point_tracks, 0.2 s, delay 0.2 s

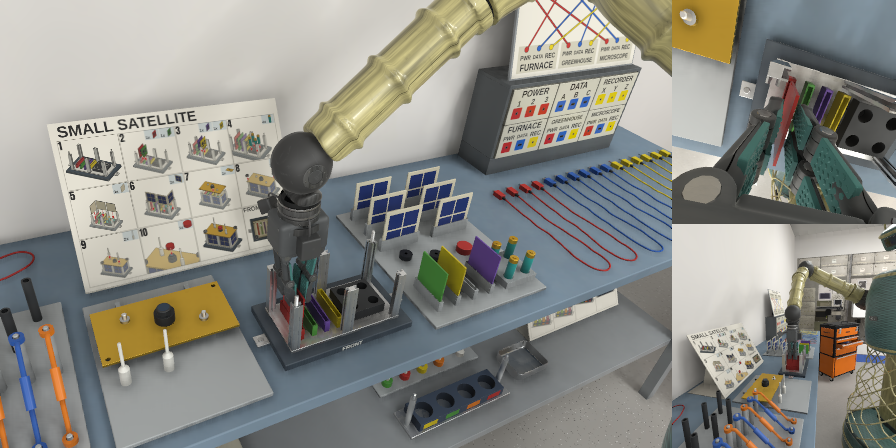R -68 103 909, -9 81 57, 88 -21 43, 14. Camera 1518, 9 -81 -57
0: (296.9, 226.4, 0.840)
1: (283.7, 288.7, 0.902)
2: (302.7, 283.4, 0.916)

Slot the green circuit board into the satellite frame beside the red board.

0: (314.7, 200.0, 0.826)
1: (300.0, 265.1, 0.887)
2: (319.0, 260.1, 0.902)
